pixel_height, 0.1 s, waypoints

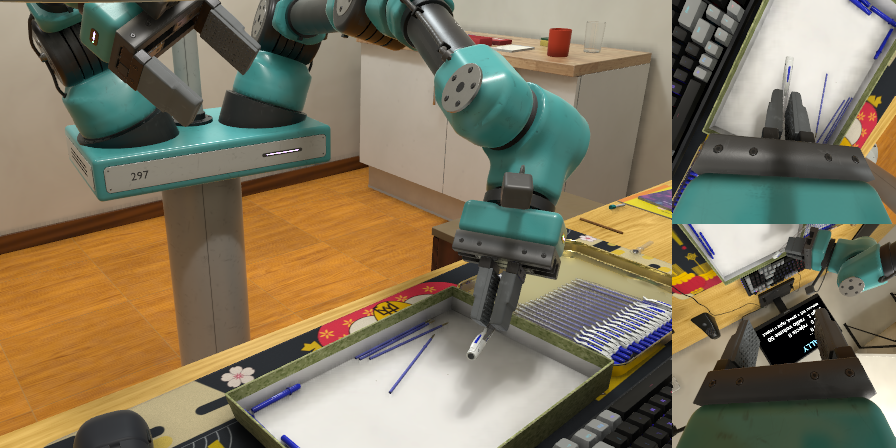R -104 98 555, 74 65 -16, 52 -42 74, 70. L 150 320 537, -29 79 -55, -87 3 50, 8. Camera 404, 0 39 92, 100 0 0

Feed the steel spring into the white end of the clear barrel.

R214076306500500499500 L489354037501500499497
